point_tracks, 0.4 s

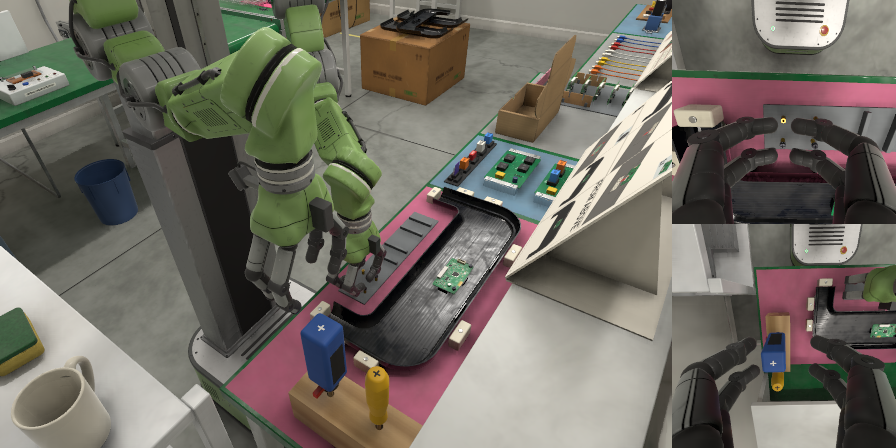R -41 67 581, 7 77 64, 60 -54 59, 60, tips 18 -38 147, 18 38 147, -18 38 147, -18 -38 147. L 43 114 917, 7 77 64, 60 -54 59, 12, tips 18 14 131, 18 -14 131, -18 -14 131, -18 14 131. Base. Camera 1477, -7 -77 -64
0: (289.7, 199.7, 0.505)
1: (280.5, 296.9, 0.558)
2: (321.8, 257.9, 0.605)
3: (0.018, -0.038, 0.147)
4: (0.018, 0.038, 0.147)
5: (-0.018, 0.038, 0.147)
6: (-0.018, -0.038, 0.147)
10: (354.4, 235.0, 0.840)
11: (361.5, 275.8, 0.926)
12: (352.1, 285.9, 0.907)
13: (0.018, 0.014, 0.131)
14: (0.018, -0.014, 0.131)
15: (-0.018, -0.014, 0.131)
16: (-0.018, 0.014, 0.131)
base: (0.000, 0.000, 0.000)

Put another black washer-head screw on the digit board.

0: (289.8, 199.5, 0.505)
1: (280.5, 296.9, 0.558)
2: (322.0, 257.6, 0.605)
10: (354.6, 239.2, 0.846)
11: (361.3, 279.5, 0.932)
12: (351.9, 289.5, 0.913)
